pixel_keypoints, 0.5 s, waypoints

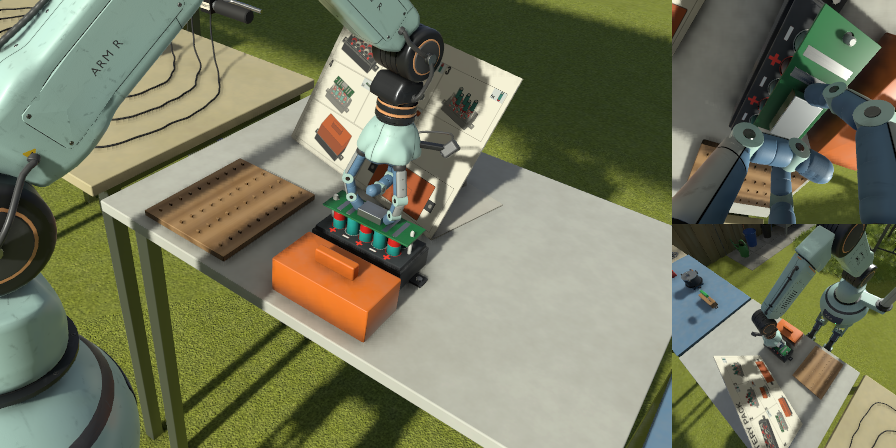R 67 -30 987, -12 83 54, -59 38 -71, 42, tips 0 28 102, 28 12 148, -27 11 148. Base. Camera 662, 6 -80 -60

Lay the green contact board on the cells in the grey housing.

R554369500554458507527485494t500500501i512507500m488507499 B500500500
